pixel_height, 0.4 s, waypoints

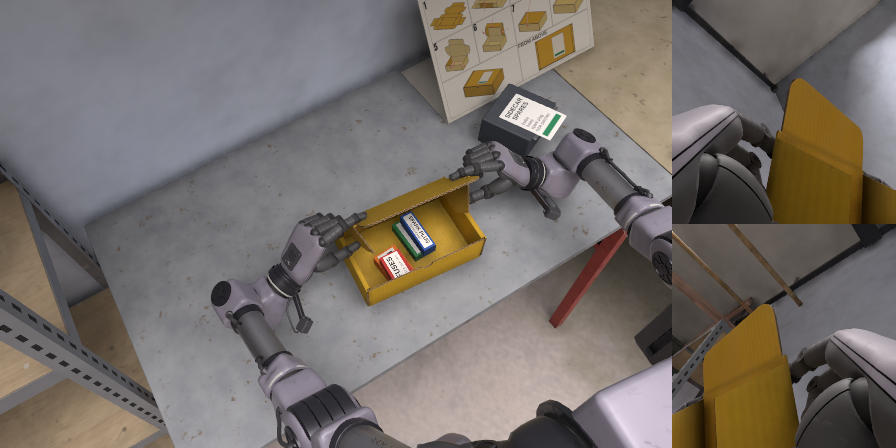R 150 887 583, -95 19 -24, -21 -98 6, 49, tips 15 3 124, 24 90 125, 5 43 74, -11 40 66, -27 38 59. L -38 886 498, 82 19 55, -10 98 -19, 49, tips 15 -3 124, 24 -90 126, 5 -44 74, -11 -40 66, -27 -38 59. Base. Camera 1028, -7 86 50, 100 8 0

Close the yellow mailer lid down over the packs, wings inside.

R461192133513492483499t500501500i500499500m500500500r500500500l500500500 L356238134496507520498t500499501i500501500m500500500r500500500l500500500 B501500500
